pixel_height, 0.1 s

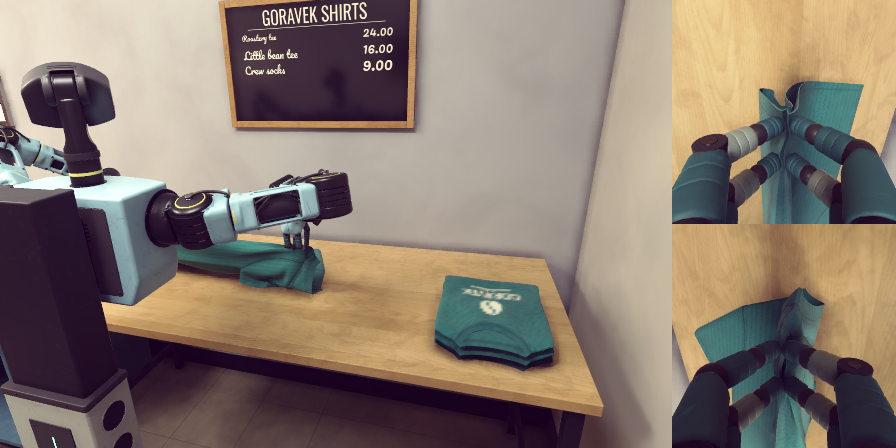R -129 501 1213, 10 92 37, -26 38 -89, 0, tips 18 -9 129, 19 6 128, -19 7 129, -19 -7 129. L -704 501 1378, 11 93 36, 26 -37 89, 2, tips 19 11 129, 19 -7 128, -19 -9 129, -19 9 128. Base. Camera 668, -1 34 94, 100 3 0

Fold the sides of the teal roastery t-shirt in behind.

R297252150500500500500t500524485i500468476m500467474r500533474 L137238150500500500498t500477487i500531478m500533476r500467476 B500500500
